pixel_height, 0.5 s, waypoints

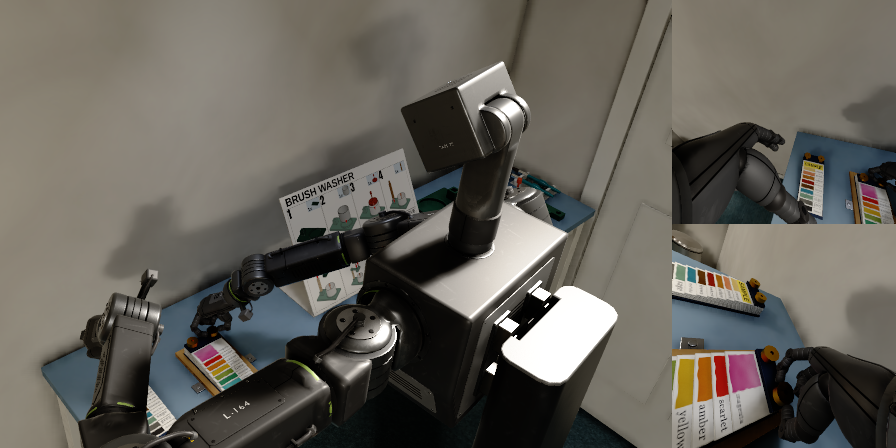R -187 1115 1113, 0 100 0, -99 0 12, 7, tips 3 25 91, 25 52 92, 5 37 59, -8 35 51, -18 34 46. L -276 826 805, 25 81 53, 97 -18 -18, 81, tips 12 11 103, 20 -89 104, 5 -90 106, -8 -34 55, -18 -33 50. Base. Camera 1157, 5 58 81, 100 -8 0

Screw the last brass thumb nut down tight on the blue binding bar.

R211332043500500500493t509506498i494493497m500500500r500500499l500500499 L125336331t500499500i500500500m500500500r500500500l500500500 B500500500
